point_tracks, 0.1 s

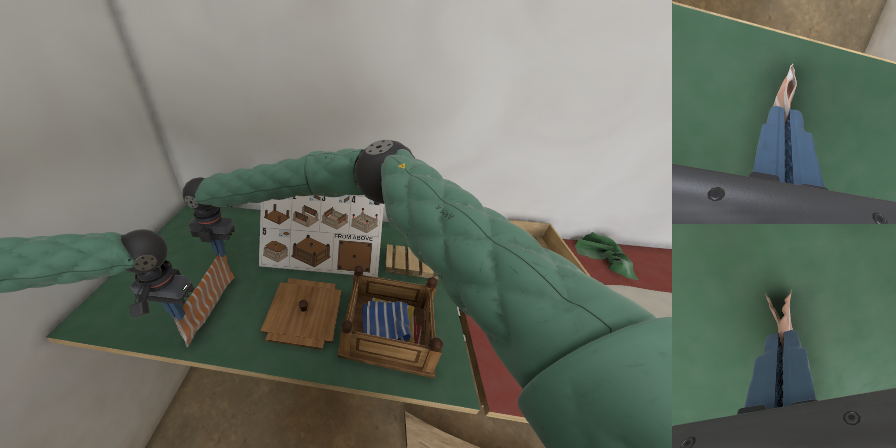R -358 87 873, 0 80 60, 99 8 -11, 2. L -389 220 693, 0 79 61, -99 -8 11, 2. Camera 728, 1 -80 -60
0: (209.1, 219.8, 0.800)
1: (216.0, 250.6, 0.874)
2: (222.8, 251.3, 0.871)
10: (158.0, 279.7, 0.620)
11: (172.5, 311.9, 0.694)
12: (180.9, 313.0, 0.691)

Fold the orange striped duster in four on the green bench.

0: (205.5, 214.6, 0.794)
1: (213.0, 246.1, 0.868)
2: (219.5, 246.8, 0.865)
10: (151.9, 273.5, 0.614)
11: (167.1, 307.0, 0.687)
12: (174.8, 308.1, 0.685)
